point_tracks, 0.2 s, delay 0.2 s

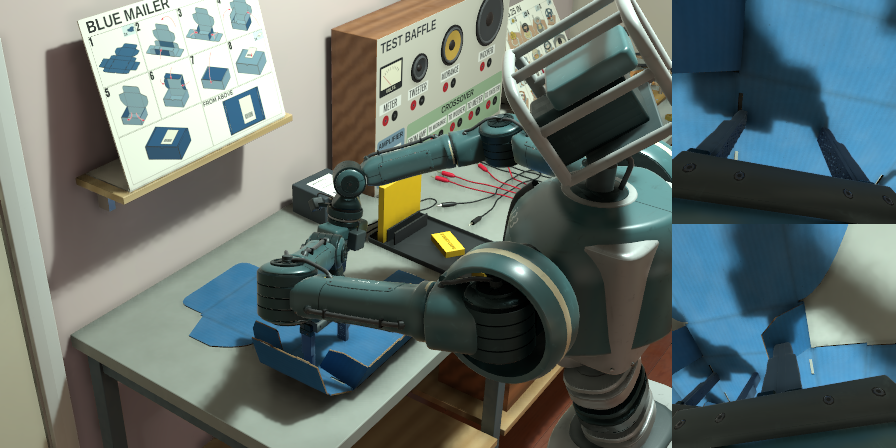R 0 110 1817, -12 94 32, 57 -20 80, 0. L -17 228 1703, 1 87 50, 61 -40 69, 90. Base. Camera 1858, -1 -87 -50
0: (342.5, 221.7, 1.779)
1: (332.2, 279.8, 1.809)
2: (338.0, 277.3, 1.825)
10: (325.1, 292.0, 1.644)
11: (343.5, 331.6, 1.741)
12: (307.1, 360.3, 1.666)
base: (0.000, 0.000, 0.000)

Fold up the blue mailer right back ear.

0: (370.2, 193.9, 1.789)
1: (362.0, 251.5, 1.826)
2: (367.7, 248.6, 1.842)
10: (324.9, 300.1, 1.653)
11: (343.2, 339.4, 1.750)
12: (306.8, 368.3, 1.673)
